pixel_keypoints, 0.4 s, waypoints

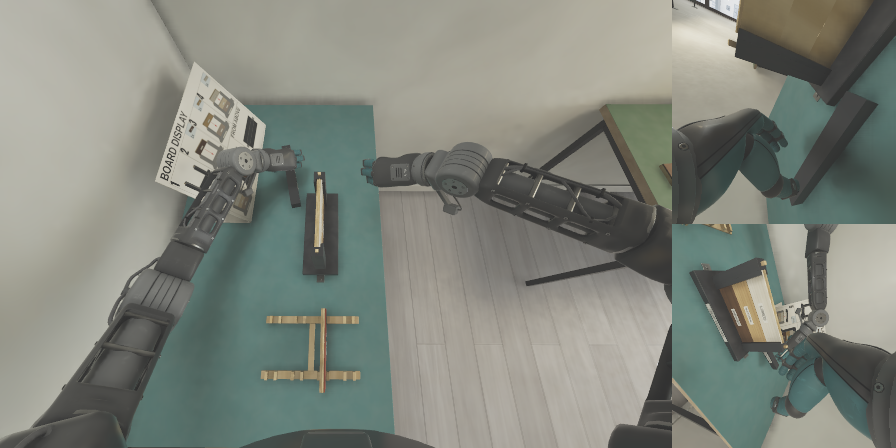R 117 -132 629, -2 -34 94, -99 13 3, 35, tips 15 22 124, 21 72 126, 4 72 125, -13 72 122. L -165 -200 834, -9 -23 97, -99 13 -6, 52, tips 14 -14 124, 21 -80 125, 4 -80 125, -12 -81 122. Base. Camera 789, 0 -37 -93

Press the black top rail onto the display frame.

R557433500558418500534423500t500500500i500500500m500501500r500499499 L450428582t500500500i500500500m500500500r500500500
